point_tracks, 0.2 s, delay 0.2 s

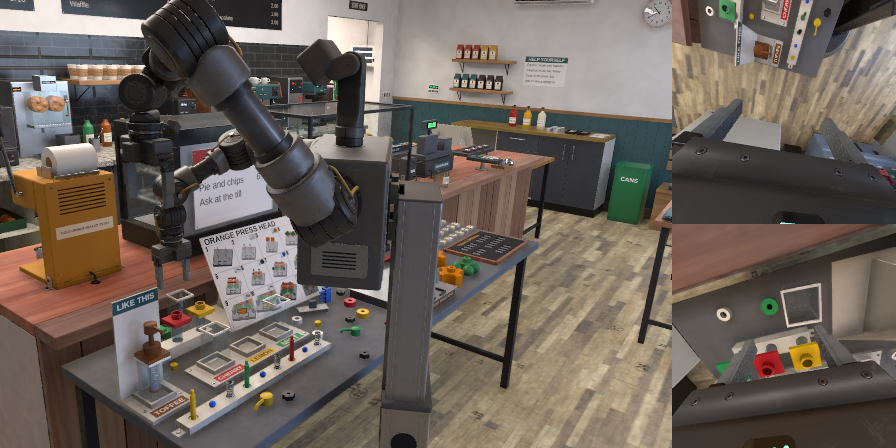R -493 173 1705, -4 96 29, 63 -20 75, 80. L -380 -56 1144, -4 96 29, 80 20 -56, 110. Base. Camera 856, 3 -96 -29
0: (170.5, 242.4, 1.671)
1: (158.0, 284.5, 1.667)
2: (186.2, 275.4, 1.742)
10: (144.9, 136.6, 1.109)
11: (168.8, 201.4, 1.108)
12: (129.4, 190.2, 1.181)
base: (0.000, 0.000, 0.000)

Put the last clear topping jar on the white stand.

0: (176.3, 248.4, 1.712)
1: (164.0, 289.4, 1.710)
2: (191.4, 280.3, 1.784)
10: (144.7, 136.7, 1.110)
11: (168.6, 201.4, 1.108)
12: (129.2, 190.2, 1.181)
